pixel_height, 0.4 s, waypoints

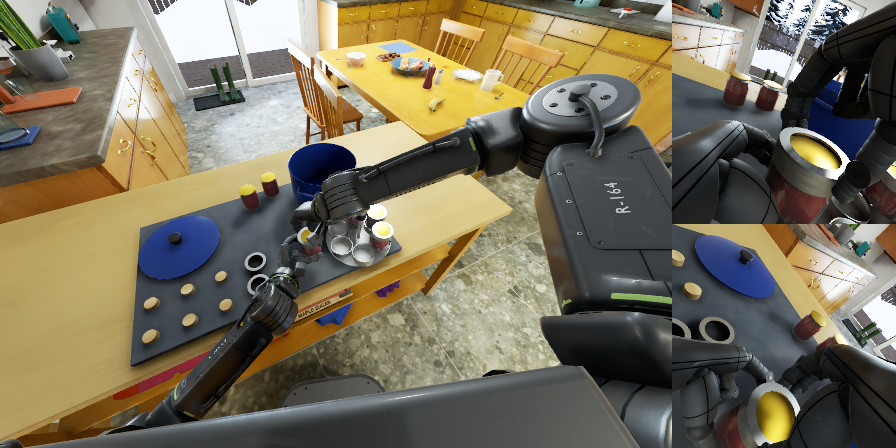R -64 454 324, 1 100 -2, -77 2 64, 49, tips 14 8 105, 20 70 105, 5 69 105, -8 36 47, -18 35 43. L -67 501 322, 64 46 62, 70 0 -72, 61, tips 13 -2 105, 20 -76 105, 5 -76 105, -8 -35 48, -18 -34 43. Base. Camera 583, 0 78 62, 100 0 0

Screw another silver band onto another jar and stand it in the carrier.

R307233133501418502485t502538489i498477496m500481495r500500500l500500500 L308245084500548500502t499501500i500499500m500499500r500501505l500501506 B500500500
